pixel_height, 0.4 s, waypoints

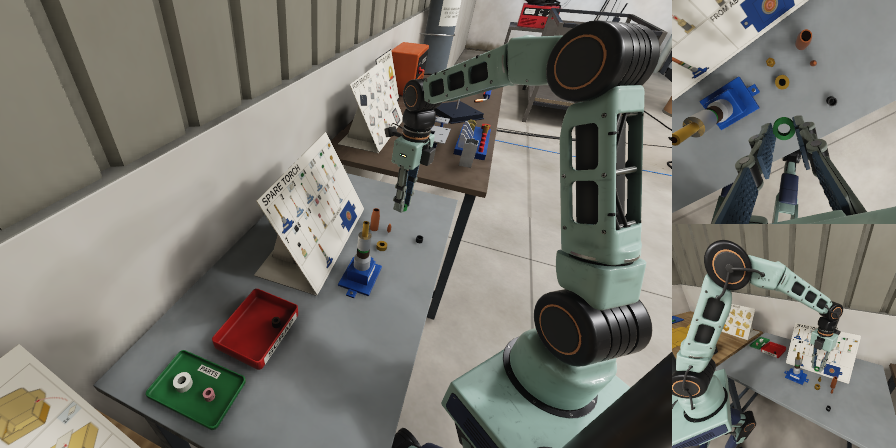R 196 521 764, -1 100 -1, 62 1 78, 27. Base. Camera 721, 2 62 78, 100 -3 0

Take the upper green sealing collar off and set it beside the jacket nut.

R400232076501500500495 B500500500
